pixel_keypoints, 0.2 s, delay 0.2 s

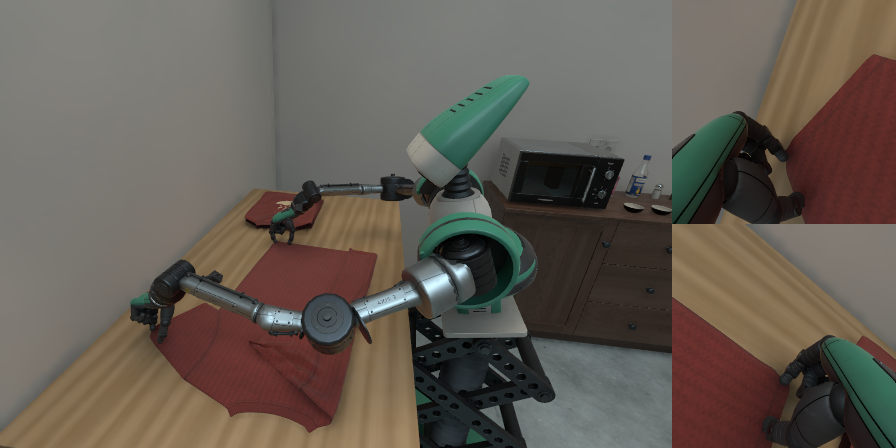R -197 61 1315, -4 91 42, -98 -12 16, 23, tips 15 20 124, 15 73 126, 7 44 74, -10 40 66, -22 39 59. L -429 257 861, -21 94 27, 69 34 -64, 22, tips 15 -21 124, 15 -73 125, 6 -44 74, -10 -40 66, -22 -39 59. Base. Camera 1434, 4 -91 -42

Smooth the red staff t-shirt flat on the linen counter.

R445480502450525502442524501t501500500i500500500m500500500r500500500l500500499 L325594502325670499317653504t500500500i499500500m500500500r500500500l500500500
